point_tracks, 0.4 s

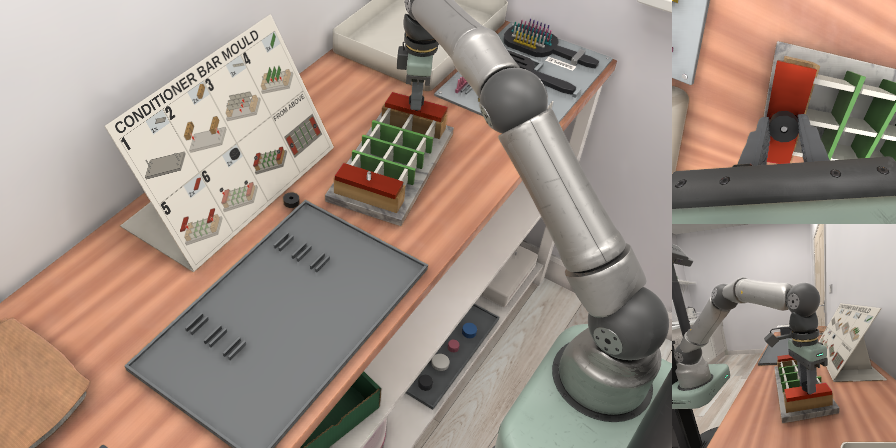R 166 -259 1587, 0 69 72, -14 72 -68, 30. Camera 1062, 0 -69 -72
0: (420.3, 47.5, 1.500)
1: (416.5, 90.0, 1.604)
2: (414.9, 104.6, 1.570)

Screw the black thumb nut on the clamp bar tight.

0: (420.3, 47.4, 1.500)
1: (417.5, 94.4, 1.593)
2: (413.9, 99.9, 1.581)
